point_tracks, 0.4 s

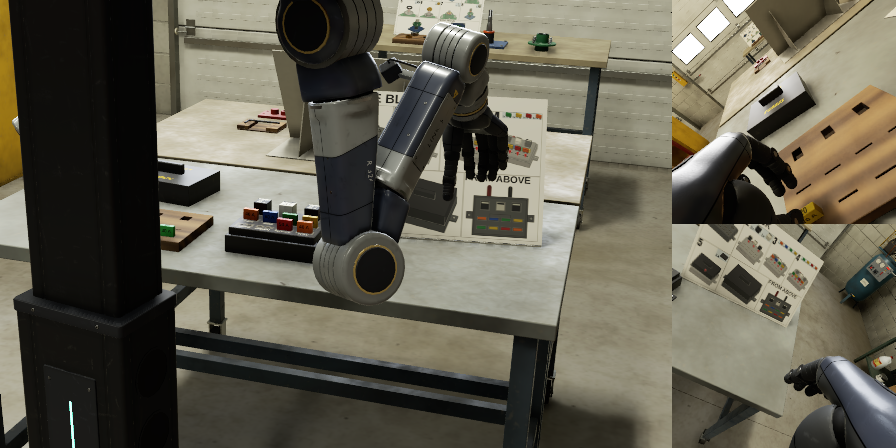R 184 -61 1416, -3 94 34, 44 -29 85, 96, tips 15 -12 123, 21 106 124, 4 106 125, -13 107 122, -28 104 102. L -464 -48 1877, 3 86 50, -29 49 -82, 19, tips 15 -29 125, 24 -63 126, 6 -64 125, -10 -41 66, -21 -39 60. Base. Camera 680, 3 -94 -34
0: (467.2, 100.5, 1.376)
1: (447.3, 191.6, 1.367)
2: (473.6, 171.5, 1.465)
3: (0.015, -0.012, 0.123)
4: (0.021, 0.106, 0.124)
5: (0.004, 0.106, 0.125)
6: (-0.013, 0.107, 0.122)
7: (-0.028, 0.104, 0.102)
10: (85.7, 142.4, 1.816)
11: (90.6, 203.2, 1.860)
12: (100.5, 193.8, 1.893)
13: (0.015, -0.029, 0.125)
14: (0.024, -0.063, 0.126)
15: (0.006, -0.064, 0.125)
16: (-0.010, -0.041, 0.066)
17: (-0.021, -0.039, 0.060)
base: (0.000, 0.000, 0.000)

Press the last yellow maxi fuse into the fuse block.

0: (467.4, 100.6, 1.375)
1: (447.4, 191.6, 1.367)
2: (473.7, 171.6, 1.465)
10: (84.7, 147.7, 1.821)
11: (89.3, 208.3, 1.865)
12: (99.2, 198.8, 1.897)
13: (0.016, -0.030, 0.124)
14: (0.023, -0.064, 0.126)
17: (-0.021, -0.039, 0.059)
